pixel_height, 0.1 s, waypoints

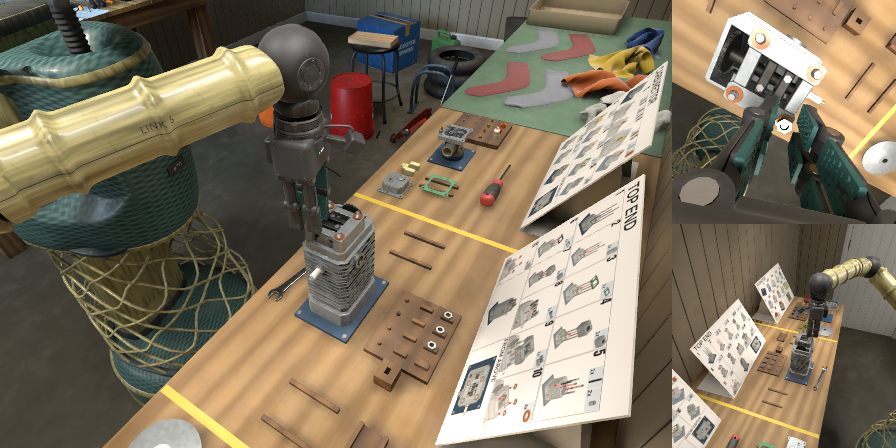R -59 417 497, 0 100 0, -33 0 -94, 21. Base. Camera 655, -3 66 75, 100 4 0

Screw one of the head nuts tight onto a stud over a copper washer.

R308213237500467500500 B500500500
